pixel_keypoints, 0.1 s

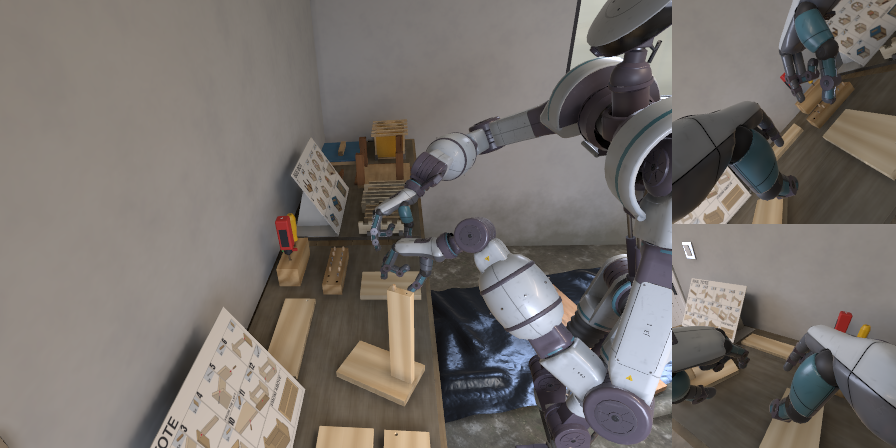R 159 60 1259, 0 100 1, -100 0 -4, 36, tips 21 19 153, 22 96 155, 9 55 93. L 168 151 1164, -30 84 46, 87 44 -24, 37, tips 21 -18 153, 21 -98 154, 8 -54 93. Base. Camera 1704, -9 -87 -49

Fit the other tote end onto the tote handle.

R553474549564532543543532547t500498500i500502500m500500500 L570524507569579524547566522t500501500i500499500m500500499 B500500500
